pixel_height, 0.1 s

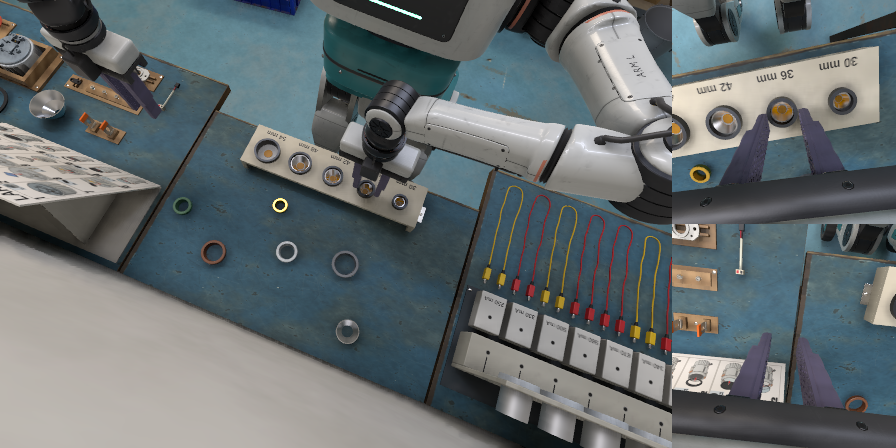R -351 558 397, 0 100 0, 91 0 -41, 32. L 91 644 274, 0 100 -1, 91 0 -41, 38. Base. Camera 720, 3 96 28, 100 -4 0

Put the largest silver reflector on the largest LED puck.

L365197083499502500503
